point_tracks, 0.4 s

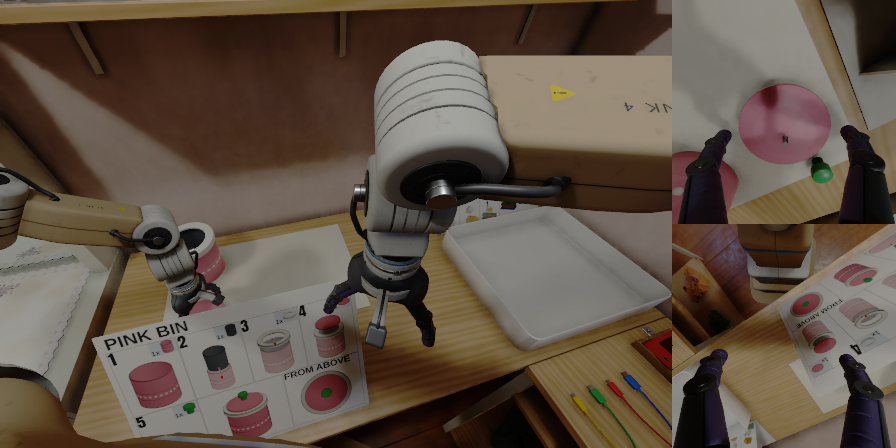R 59 143 392, 0 71 70, -95 -23 23, 126, tips 0 -74 146, 0 74 147. L -340 232 684, -9 70 71, -24 68 -70, 126, tips 0 74 146, 0 -71 148. Base. Camera 680, 0 -71 -70
0: (386.6, 272.9, 0.308)
1: (426.8, 337.1, 0.375)
2: (328.4, 305.8, 0.409)
3: (0.000, -0.074, 0.146)
4: (0.000, 0.074, 0.147)
10: (187.6, 289.6, 0.599)
11: (183.4, 342.6, 0.633)
12: (217.1, 289.9, 0.735)
13: (0.000, 0.074, 0.146)
14: (0.000, -0.071, 0.148)
base: (0.000, 0.000, 0.000)

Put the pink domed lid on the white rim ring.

0: (386.6, 272.8, 0.308)
1: (426.9, 337.1, 0.375)
2: (328.5, 305.8, 0.409)
10: (188.5, 291.0, 0.602)
11: (184.4, 343.5, 0.637)
12: (217.8, 290.8, 0.738)
13: (0.000, 0.076, 0.145)
14: (0.000, -0.075, 0.146)
